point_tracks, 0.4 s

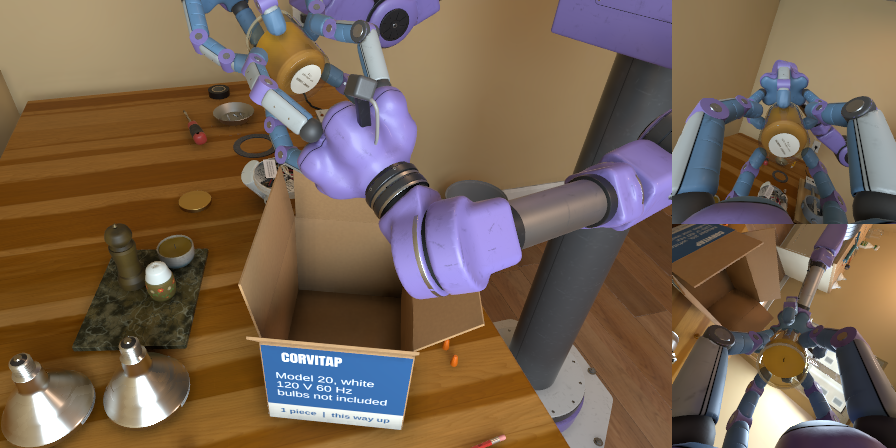R -69 -212 598, 54 82 -20, 1 -25 -97, 64, tips 0 -42 178, 41 0 178, -1 42 178, -40 0 178. L -43 -176 579, -53 -75 41, 52 -66 -54, 87, tips 0 53 179, 53 0 178, 0 -53 178, -53 0 178. Camera 678, 1 -77 -64
0: (226.7, -30.3, 0.622)
1: (280.3, 62.4, 0.638)
2: (272.9, 20.1, 0.557)
3: (0.000, -0.042, 0.178)
4: (0.041, 0.000, 0.178)
5: (-0.001, 0.042, 0.178)
6: (-0.040, 0.000, 0.178)
10: (354.5, 139.8, 0.530)
11: (320.8, 27.6, 0.550)
12: (276.1, 105.4, 0.608)
13: (0.000, 0.053, 0.179)
14: (0.053, 0.000, 0.178)
15: (0.000, -0.053, 0.178)
16: (-0.053, 0.000, 0.178)

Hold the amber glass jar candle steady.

0: (226.4, -31.0, 0.622)
1: (279.5, 58.2, 0.631)
2: (273.3, 23.1, 0.564)
3: (0.000, -0.023, 0.171)
4: (0.015, 0.000, 0.167)
5: (0.000, 0.017, 0.167)
6: (-0.014, 0.000, 0.167)
10: (354.7, 139.8, 0.530)
11: (319.2, 30.8, 0.552)
12: (277.8, 102.7, 0.606)
13: (0.000, 0.049, 0.179)
14: (0.049, 0.000, 0.178)
15: (0.000, -0.049, 0.178)
16: (-0.049, 0.000, 0.178)
